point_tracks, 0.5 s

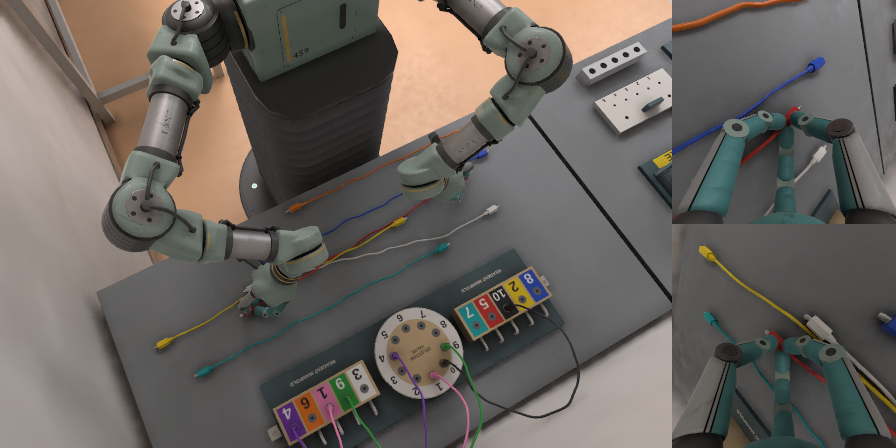R -171 174 1030, -47 55 69, 72 -20 66, 7, tips 0 -17 147, 8 2 143, -9 2 144. L 283 -100 1132, 51 -4 86, 66 -62 -42, 7, tips 0 17 147, 9 -1 143, -8 -1 143. Base. Camera 1868, 0 -35 -94
0: (276.4, 278.7, 0.947)
1: (249.1, 307.2, 1.021)
2: (259.6, 303.2, 1.039)
3: (0.000, -0.017, 0.147)
4: (0.008, 0.002, 0.143)
5: (-0.009, 0.002, 0.144)
10: (439.4, 178.5, 1.029)
11: (460.5, 176.5, 1.127)
12: (451.8, 184.0, 1.138)
13: (0.000, 0.017, 0.147)
14: (0.009, -0.001, 0.143)
15: (-0.008, -0.001, 0.143)
base: (0.000, 0.000, 0.000)

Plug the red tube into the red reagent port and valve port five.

0: (279.1, 268.6, 0.839)
1: (258.3, 291.8, 0.934)
2: (268.2, 290.1, 0.942)
3: (0.000, -0.013, 0.146)
4: (-0.003, 0.000, 0.137)
5: (0.003, -0.002, 0.137)
10: (460.1, 163.4, 0.915)
11: (468.2, 167.6, 1.026)
12: (462.2, 175.2, 1.030)
13: (0.000, 0.014, 0.146)
14: (-0.005, 0.001, 0.136)
15: (0.005, 0.002, 0.135)
